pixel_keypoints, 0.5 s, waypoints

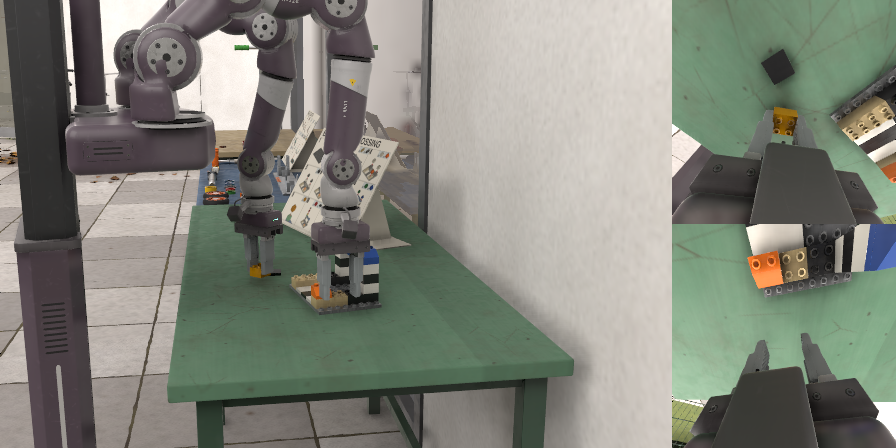R 7 119 1388, -1 98 21, 94 -7 34, 48. L -162 91 1653, 2 98 21, 80 11 -58, 31. Base. Camera 480, 0 -98 -22

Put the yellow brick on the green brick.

R503500500485600500520595500 L454412481457498485453495477 B500500500
